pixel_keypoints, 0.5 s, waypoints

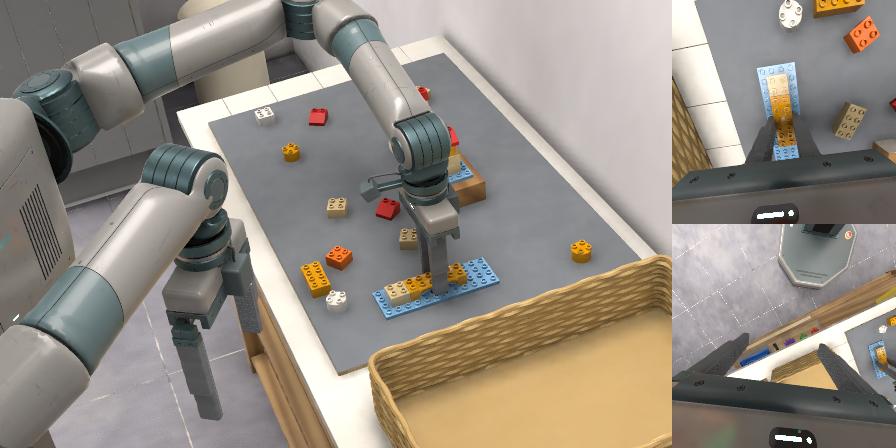R -120 161 1283, 12 78 61, 27 -62 74, 128. L 156 85 1758, 13 78 61, -32 -55 77, 30. Base. Camera 1931, -13 -78 -61

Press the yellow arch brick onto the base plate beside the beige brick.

R374589500372777500416641500 L592489499594572493600583506 B500501500
